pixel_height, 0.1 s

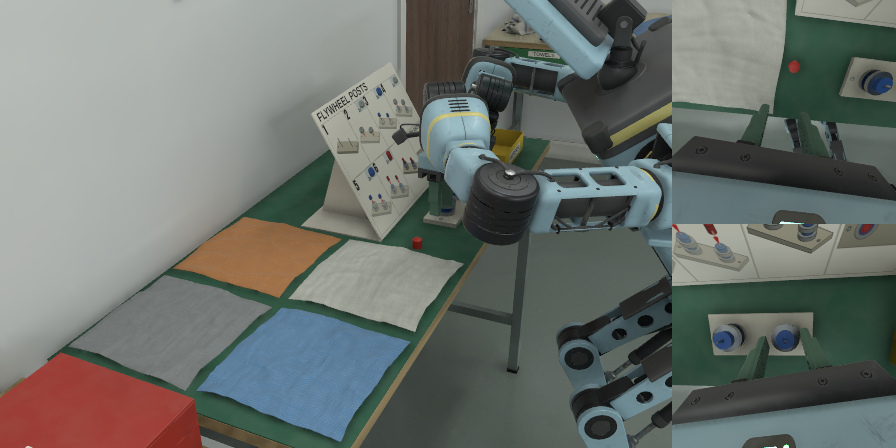R 257 658 1492, -27 96 9, 26 -1 96, 44. L 180 607 1245, 0 100 1, 56 -1 83, 41. Base. Camera 721, -2 46 89, 100 4 0

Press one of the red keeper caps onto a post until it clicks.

R460165085500500499500 L440203114 B500500500
